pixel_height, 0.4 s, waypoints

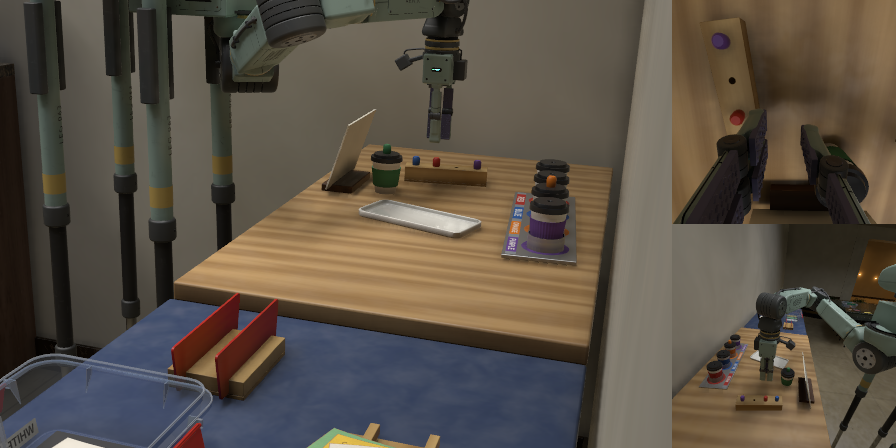R 200 335 1653, 0 100 -1, -29 0 -96, 27. Base. Camera 445, 1 30 95, 100 -3 0

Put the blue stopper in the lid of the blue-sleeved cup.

R417138083501500500500 B500500500
